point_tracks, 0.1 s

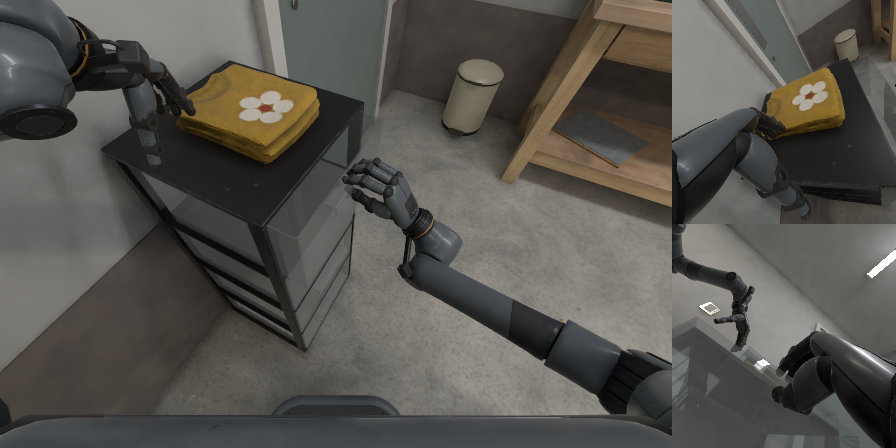R 30 -76 585, -88 -38 30, -3 -57 -82, 15, tips 17 32 123, 25 63 124, 6 63 124, -14 63 121. L -238 -131 437, 1 58 81, 0 81 -58, 96, tips 17 13 122, 29 -106 123, 6 -107 125, -18 -107 121. Base. Head 0 55. Camera 1285, 0 -57 -82
0: (410.3, 206.1, 0.549)
1: (350.5, 189.4, 0.599)
2: (350.7, 177.1, 0.570)
3: (0.017, 0.032, 0.123)
4: (0.025, 0.063, 0.124)
5: (0.006, 0.063, 0.124)
6: (-0.014, 0.063, 0.121)
10: (119.6, 41.8, 0.339)
11: (154.7, 159.2, 0.403)
12: (180.2, 107.0, 0.471)
13: (0.017, 0.013, 0.122)
14: (0.029, -0.106, 0.123)
15: (0.006, -0.107, 0.125)
16: (-0.018, -0.107, 0.121)
base: (0.000, 0.000, 0.000)
head: (0.001, 0.959)

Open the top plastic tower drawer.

0: (414.4, 207.1, 0.547)
1: (354.1, 188.1, 0.591)
2: (354.3, 181.0, 0.575)
3: (0.020, 0.060, 0.111)
4: (0.023, 0.047, 0.118)
5: (0.006, 0.054, 0.121)
6: (-0.013, 0.058, 0.120)
10: (120.0, 41.4, 0.339)
11: (155.0, 159.0, 0.403)
12: (180.5, 106.8, 0.471)
head: (0.003, 0.959)
